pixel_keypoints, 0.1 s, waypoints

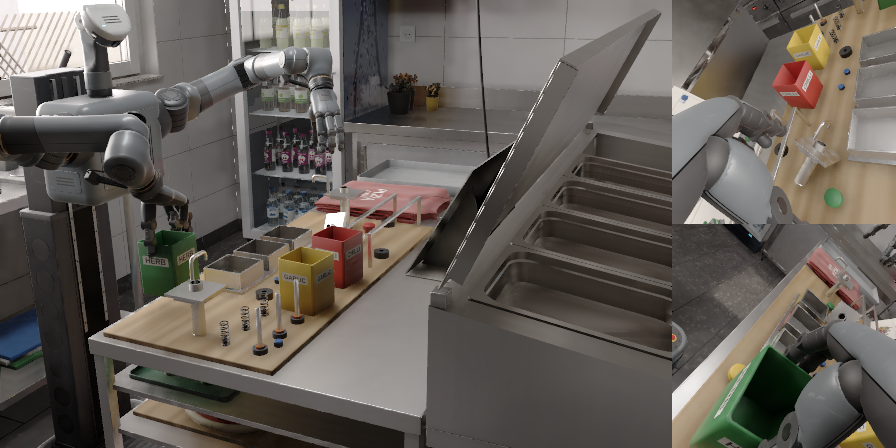R -336 34 1501, 5 95 31, 40 -30 87, 79, tips 17 -1 124, 28 94 125, 6 94 125, -13 42 57. L -37 -207 1934, 1 95 31, -26 -30 92, 96, tips 17 13 122, 29 -106 123, 6 -107 125, -18 -107 121. Base. Camera 649, -2 -95 -31

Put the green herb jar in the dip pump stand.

R350413533344508538366490528t501520501i499488501m500489499r500500500 L484307500479372500490384500t500500500r500500500
